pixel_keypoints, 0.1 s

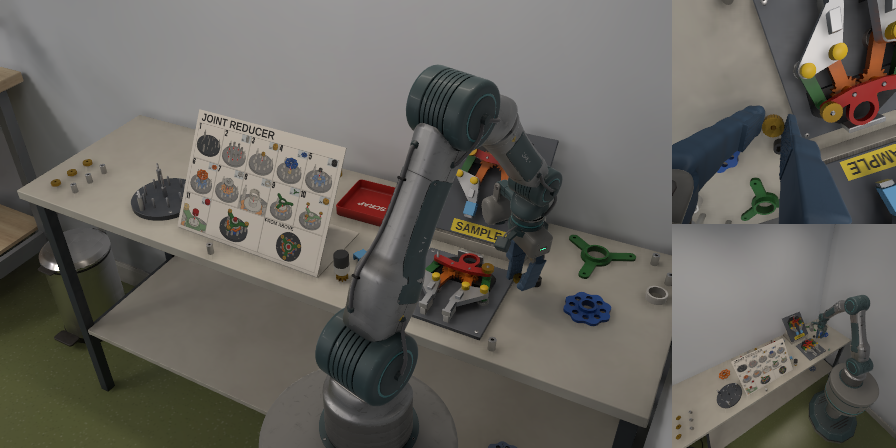R 378 106 1509, 2 75 66, -40 -60 69, 25. Base. Camera 1911, -5 -81 -59

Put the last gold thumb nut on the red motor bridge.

R675494502670563507662555495
